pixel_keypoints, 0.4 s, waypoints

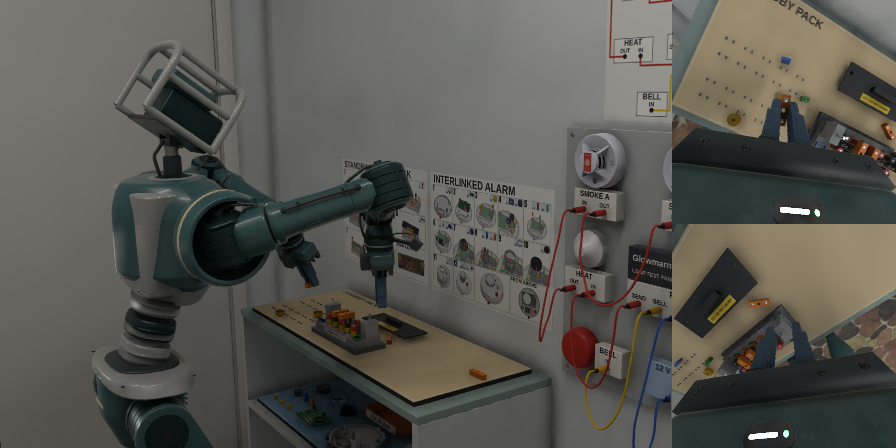R 104 177 1802, 4 98 19, 6 19 -98, 23. L -64 148 2049, 36 80 48, 70 11 -71, 11. Base. Camera 646, -3 -98 -19

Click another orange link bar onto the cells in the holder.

R582550455586626455580634456 L471531455494590453490587451 B500500500
